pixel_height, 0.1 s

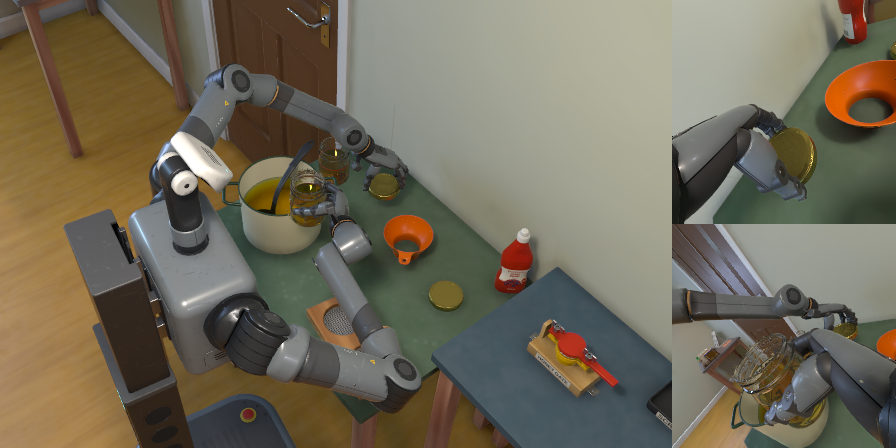R -50 1399 1309, -81 32 50, 54 6 84, 84, tips 12 -1 124, 28 99 125, 6 100 125, -17 99 121. L 147 1544 1502, -2 100 -1, -98 -2 -21, 82, tips 17 1 124, 28 -97 125, 6 -98 125, -17 -92 121. Base. Camera 1644, 1 75 66, 100 -1 0

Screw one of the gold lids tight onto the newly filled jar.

R325208217500503500485t507545496i498474502m500488500r500494501 L378189122499518500485t504455496i498528500m500515499r500500500 B500500500
